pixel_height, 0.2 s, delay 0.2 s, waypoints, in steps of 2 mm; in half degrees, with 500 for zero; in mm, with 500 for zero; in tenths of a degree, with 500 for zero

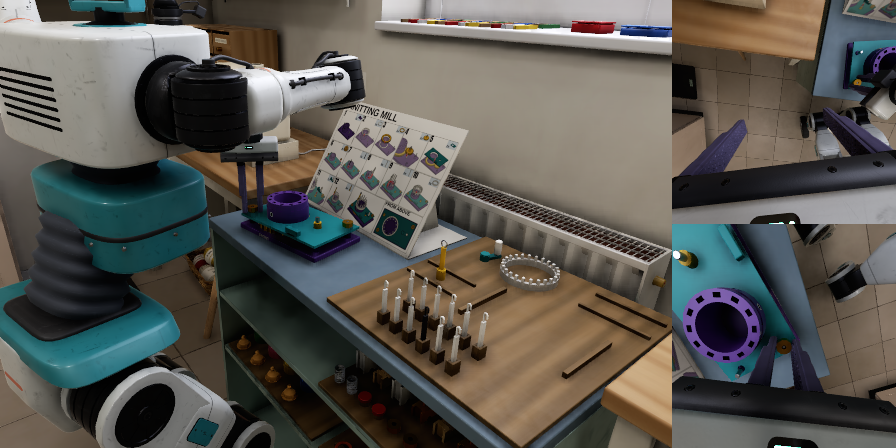R -194 460 1115, 0 100 0, -99 0 -14, 24. L -389 229 1255, 0 100 0, 79 0 -61, 128. Base. Camera 1236, 1 41 91, 100 -1 0

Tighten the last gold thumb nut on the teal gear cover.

R252205389500525500489 L176097503 B500500500
